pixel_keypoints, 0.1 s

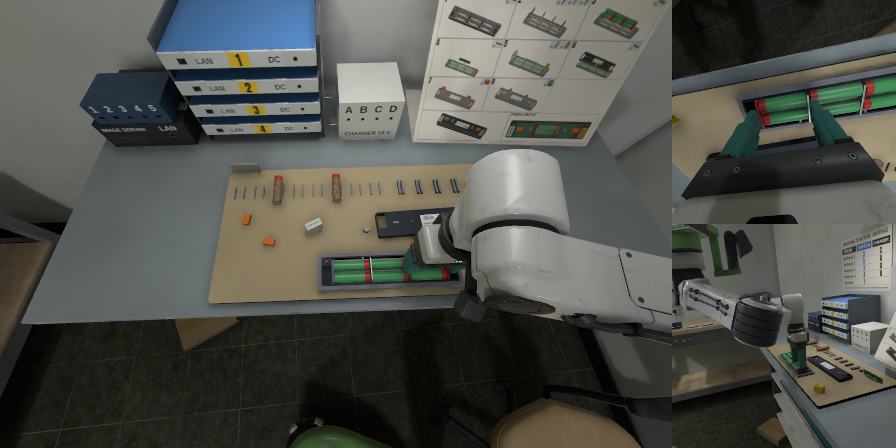R 167 72 438, 1 42 91, -100 3 -1, 69. Base. Head 18 65. Camera 472, 0 -42 -91

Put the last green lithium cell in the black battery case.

R623522501621558501565560501 B500500500
